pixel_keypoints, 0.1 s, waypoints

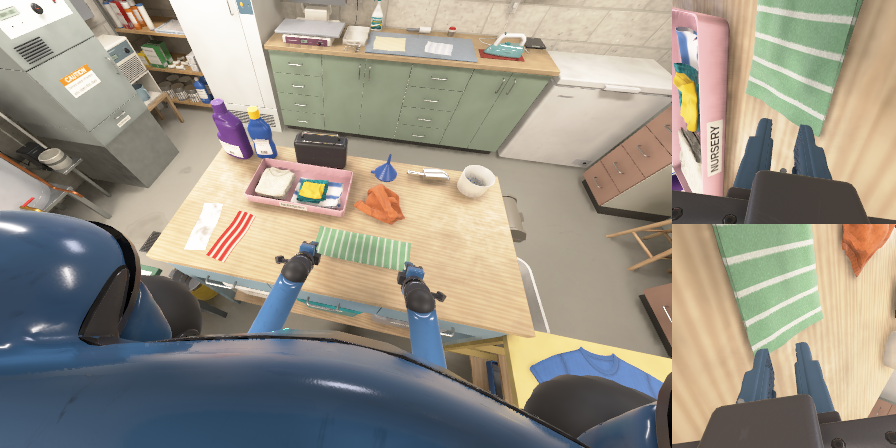R 265 164 827, 16 -23 96, 16 -95 -25, 22. L -86 93 875, 16 -23 96, -16 95 25, 22. Base. Camera 851, 0 -53 -85

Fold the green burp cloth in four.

R576588500569572500572557501 L472547493478542496480522495 B500500500
